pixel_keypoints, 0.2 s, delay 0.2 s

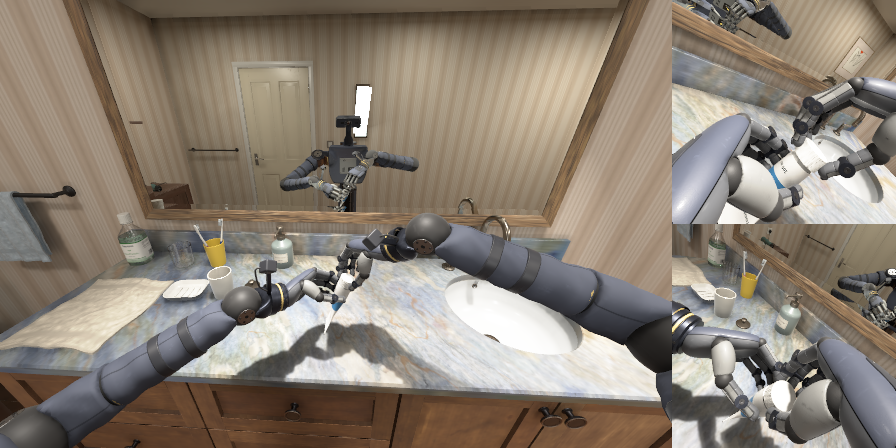R 27 129 524, -35 85 39, -48 -52 71, 29, tips 15 25 124, 21 69 126, 4 69 126, -12 64 122, -28 66 109. L 11 163 543, 94 33 9, -9 48 -87, 28, tips 16 -24 124, 20 -67 125, 4 -67 125, -13 -68 122, -28 -65 110. Camera 1433, 0 -91 -41

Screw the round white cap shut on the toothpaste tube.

R531517505509586507511574501t500511497i500493499m500495499r500500500l500500500 L457575500503606513504590489t503469489i500522491m500508497r501504499l500500500
